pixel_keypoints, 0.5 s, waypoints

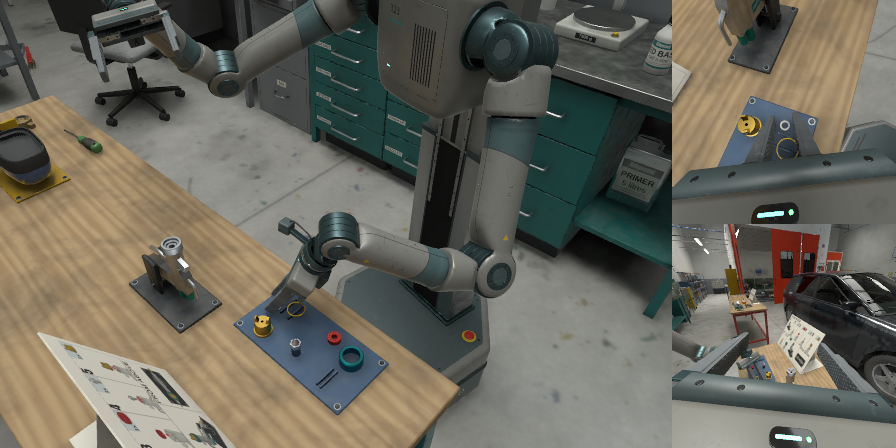R -368 -304 991, 38 74 -55, -92 34 -17, 128. L -129 162 1121, -52 54 66, 26 -63 73, 31. Base. Camera 889, 1 -75 -66

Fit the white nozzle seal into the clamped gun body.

R295207500343242500266276500 L465574505443602504435628504 B500500500
